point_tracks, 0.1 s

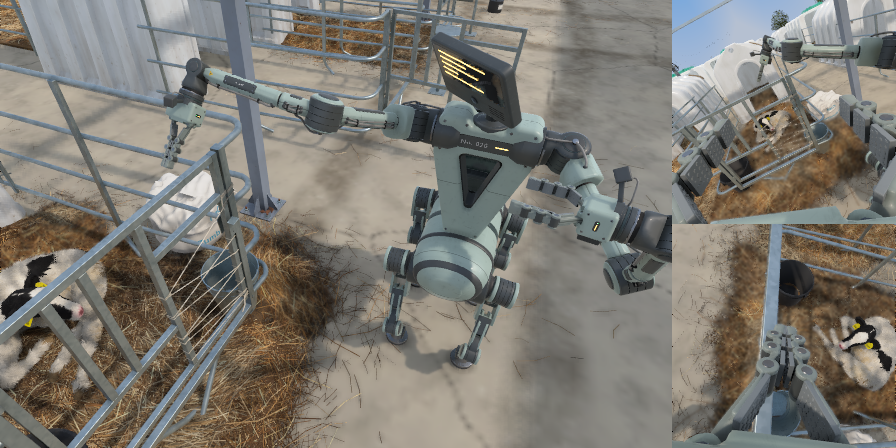R -435 -162 1089, -36 93 8, -86 -37 35, 0. L 346 -58 791, -82 -34 47, 58 -39 72, 116. Camera 1596, 0 -74 -67
0: (182.9, 116.6, 1.079)
1: (170.3, 161.7, 1.085)
2: (164.7, 159.3, 1.092)
10: (588.2, 212.9, 0.735)
11: (527.3, 180.6, 0.840)
12: (508.2, 205.3, 0.743)

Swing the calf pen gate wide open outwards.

0: (170.9, 125.6, 1.084)
1: (157.7, 170.2, 1.085)
2: (152.3, 167.9, 1.093)
10: (588.1, 213.0, 0.735)
11: (527.3, 180.6, 0.840)
12: (508.1, 205.4, 0.743)
